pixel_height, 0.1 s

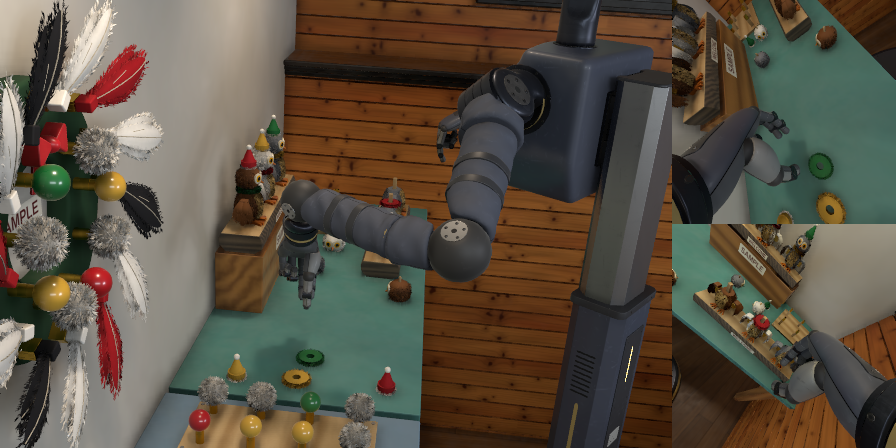R 324 568 1929, 0 100 0, -100 0 -4, 14, tips 14 26 125, 15 68 125, 6 43 74, -10 41 66, -21 39 59. L -21 677 1329, 1 97 -22, 4 -22 -97, 51, tips 15 -14 124, 24 -80 125, 6 -80 125, -9 -40 66, -21 -39 60. Base. Camera 775, 2 37 93, 100 -5 0

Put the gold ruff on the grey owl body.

R450156208500500500501t500501500i500500500m500500499r500500500l500500499 L301319078510507500501t500500500i500500500m500500500r500499500l500500500 B500500500
